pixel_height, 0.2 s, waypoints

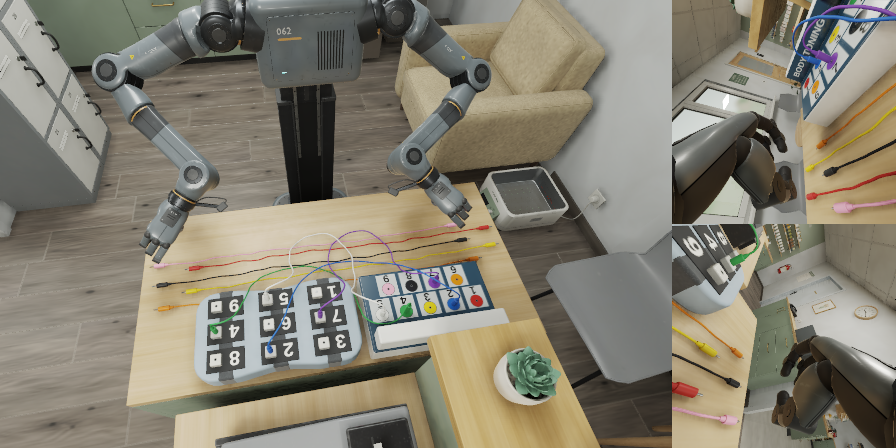R -430 819 442, -58 80 -14, -15 -28 -95, 10, tips 17 28 108, 26 65 109, 6 44 75, -13 40 67. L 358 825 564, 60 79 6, -45 27 85, 9, tips 18 -28 107, 26 -65 109, 6 -44 75, -13 -40 67. Base. Camera 945, 2 84 54, 100 -3 0

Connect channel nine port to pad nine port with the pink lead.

R148251098505490521499t500500500i500501500m500500499r500500500 L460211096511509484501t500500500i500500500m500500500r500500500 B500500500
